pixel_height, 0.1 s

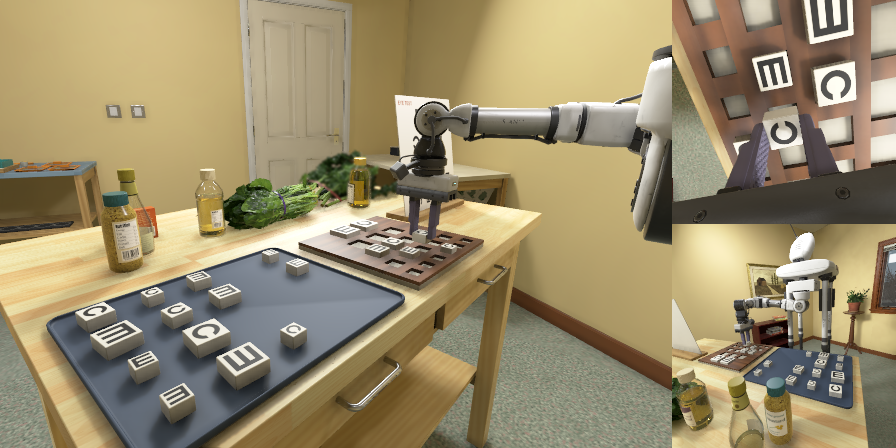R 183 230 723, -1 100 0, -77 0 64, 30. Base. Camera 288, 0 29 96, 100 -1 0

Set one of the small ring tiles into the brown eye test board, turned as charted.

R423230055501502500470
